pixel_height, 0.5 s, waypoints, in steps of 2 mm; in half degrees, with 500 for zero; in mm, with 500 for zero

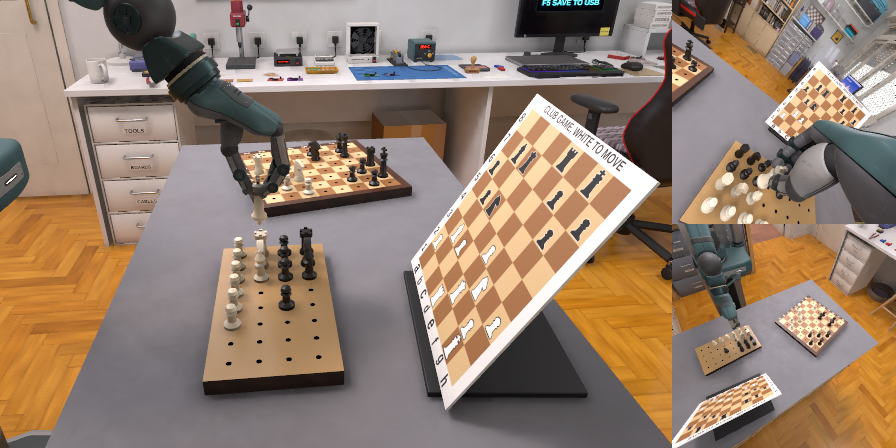R -103 273 636, 0 100 0, 100 0 -9, 7, tips 15 36 124, 24 58 126, 7 57 125. Camera 1274, 0 46 89, 100 0 0

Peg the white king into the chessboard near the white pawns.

R263137499500455500493t500505499i500498499m500498499
